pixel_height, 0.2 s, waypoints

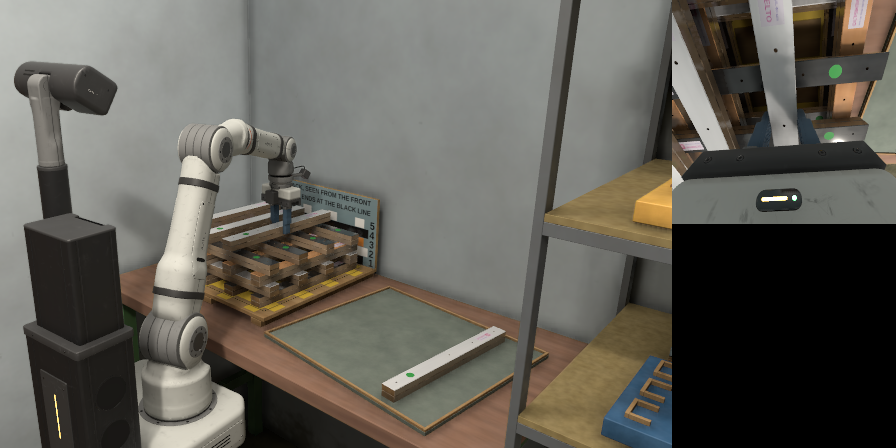R -142 523 1624, 0 100 -1, 75 0 -66, 34. Base. Camera 694, 1 30 95, 100 -2 0

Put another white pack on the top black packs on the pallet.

R279230163500500500467 B500500500
